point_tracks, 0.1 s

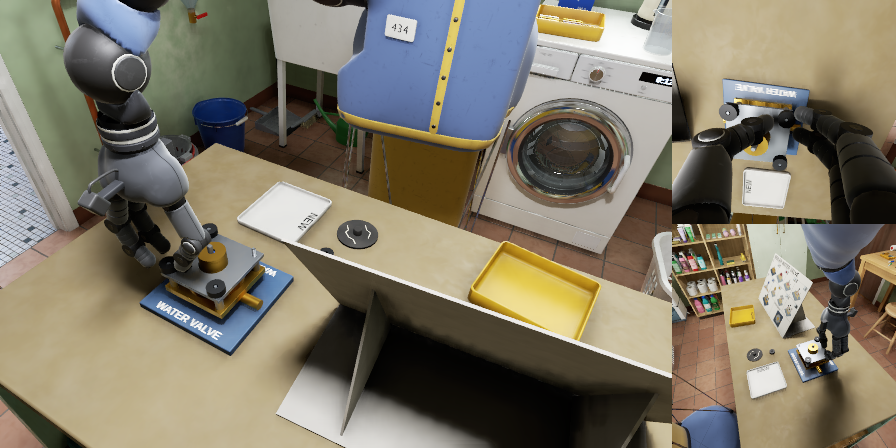R -231 40 620, -3 75 66, -91 -30 30, 25, tips 0 -25 177, 15 23 178, -15 23 178. Camera 552, 3 -75 -66
0: (144.4, 180.8, 0.541)
1: (179.5, 257.5, 0.613)
2: (153.1, 246.9, 0.627)
3: (0.000, -0.025, 0.177)
4: (0.015, 0.023, 0.178)
5: (-0.015, 0.023, 0.178)

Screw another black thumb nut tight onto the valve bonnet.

0: (145.2, 180.5, 0.543)
1: (183.6, 252.1, 0.622)
2: (150.2, 251.3, 0.621)
3: (0.000, -0.024, 0.177)
